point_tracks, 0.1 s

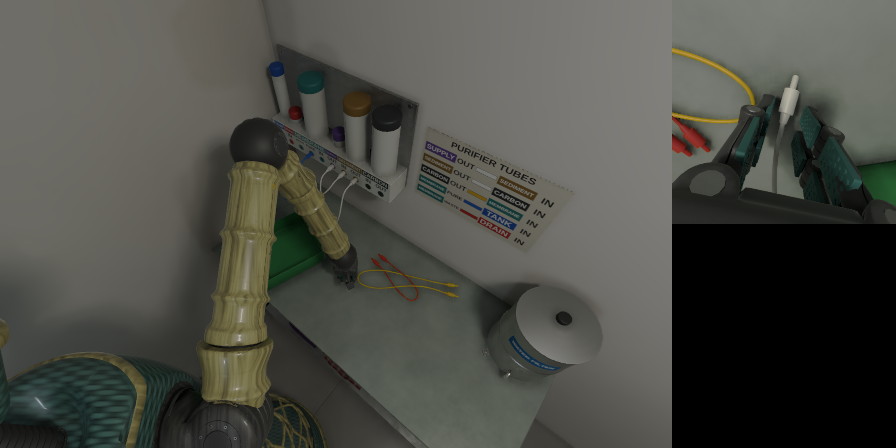R 45 191 1253, 10 40 91, -99 -5 13, 30. Base. Camera 1174, -7 -56 -82
0: (344.7, 264.5, 1.144)
1: (353.6, 274.0, 1.250)
2: (340.4, 273.1, 1.257)
base: (0.000, 0.000, 0.000)

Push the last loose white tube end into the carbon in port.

0: (344.7, 264.5, 1.144)
1: (349.6, 273.7, 1.252)
2: (344.3, 273.3, 1.255)
